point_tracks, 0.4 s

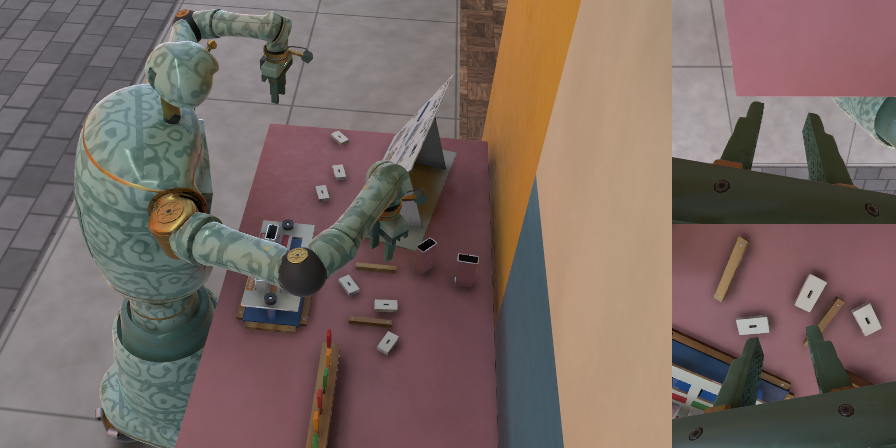R 102 57 1715, -2 70 71, 60 58 -55, 39. L -162 -364 2134, -2 70 71, -34 66 -67, 36. Base. Camera 2244, 1 -71 -71
0: (383.9, 210.2, 1.629)
1: (372.2, 240.5, 1.731)
2: (388.6, 256.1, 1.699)
10: (275.9, 56.8, 2.049)
11: (273.5, 99.0, 2.116)
12: (281.2, 88.1, 2.153)
base: (0.000, 0.000, 0.000)

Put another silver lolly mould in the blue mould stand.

0: (383.6, 210.5, 1.629)
1: (371.9, 240.7, 1.730)
2: (388.4, 256.3, 1.698)
10: (275.8, 56.8, 2.048)
11: (273.4, 99.0, 2.115)
12: (281.1, 88.1, 2.152)
base: (0.012, -0.001, 0.102)
